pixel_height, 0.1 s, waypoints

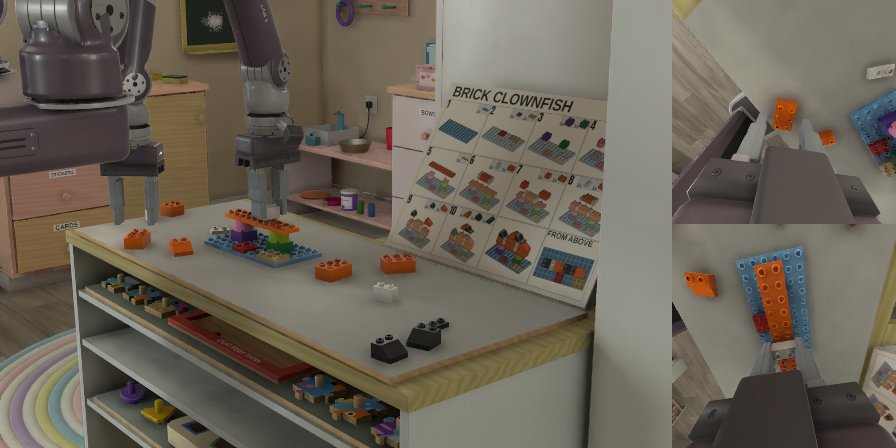R -111 388 1594, 0 100 0, 75 0 66, 31. L -337 413 1648, 0 100 0, 99 0 -11, 46. Base. Camera 472, 0 25 97, 100 1 0

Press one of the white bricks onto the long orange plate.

R269210080500502500469 L135215059 B500500500
